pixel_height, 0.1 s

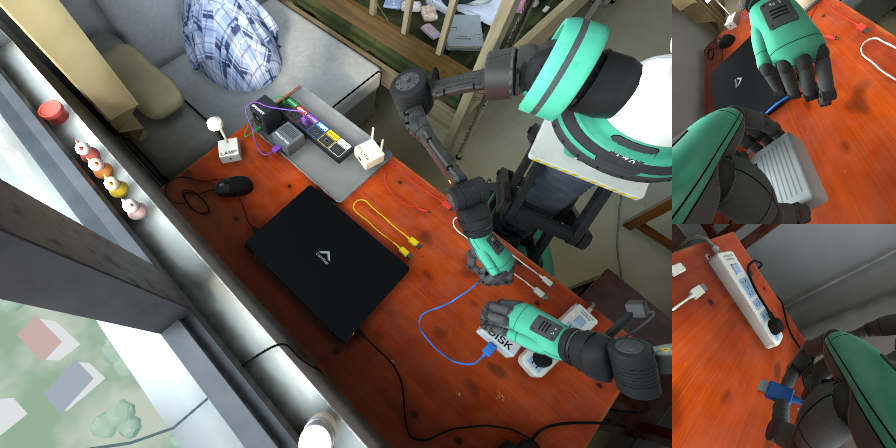R 309 762 198, -10 92 -37, 74 -18 -65, 5, tips 18 33 107, 19 60 108, 6 45 63, -10 43 55, -22 42 51. L 334 719 89, 1 100 -1, 72 -2 -69, 69, tips 15 -10 124, 21 -93 125, 4 -94 125, -13 -94 121, -28 -89 109. Base. Camera 878, -3 91 41, 100 3 0

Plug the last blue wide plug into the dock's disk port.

R474275130487493511495t500507496i501492496m500500501r500500500l500500500 L503319167500489501485t505441476i499537496m501520498r500510500l500500500 B500500500
